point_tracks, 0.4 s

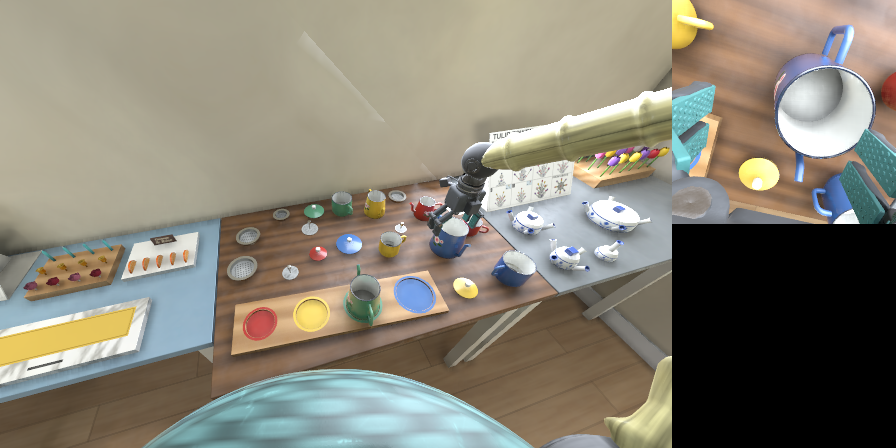R 354 9 778, 0 71 71, 96 -19 19, 112. Base. Camera 1489, 0 -70 -71
0: (463.8, 195.3, 0.693)
1: (430.6, 229.9, 0.766)
2: (468.2, 221.8, 0.791)
base: (0.000, 0.000, 0.000)

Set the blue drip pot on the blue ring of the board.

0: (469.8, 193.6, 0.716)
1: (437.1, 227.5, 0.788)
2: (473.2, 219.5, 0.814)
